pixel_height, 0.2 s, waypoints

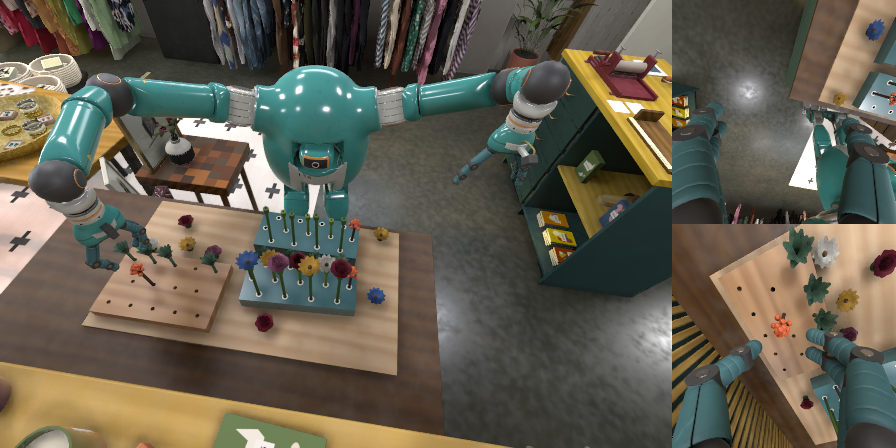R -453 628 379, 0 100 0, 48 0 88, 48, tips 0 -33 146, 12 32 146, -12 32 147. L 388 500 537, 0 100 0, -100 0 -7, 126, tips 0 75 145, 12 -74 147, -12 -74 147. Base. Camera 823, 4 79 61, 100 -5 0

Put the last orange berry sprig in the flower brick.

R133267141499501499488t500506500i500495501m500494500 L487178324500500500500 B500500500
